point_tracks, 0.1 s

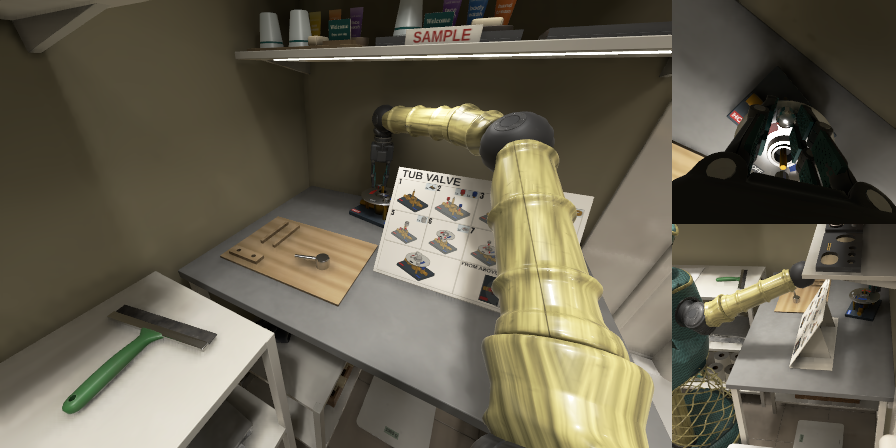R 168 -166 1001, 0 86 52, 98 9 -15, 28. Base. Head -30 31. Camera 496, 0 -86 -52
0: (381.0, 149.7, 0.939)
1: (371.9, 180.1, 1.005)
2: (384.4, 180.9, 0.997)
base: (0.000, 0.000, 0.000)
head: (-0.530, 0.541)

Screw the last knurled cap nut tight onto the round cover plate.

0: (381.3, 149.7, 0.939)
1: (371.2, 180.1, 1.005)
2: (385.7, 181.0, 0.997)
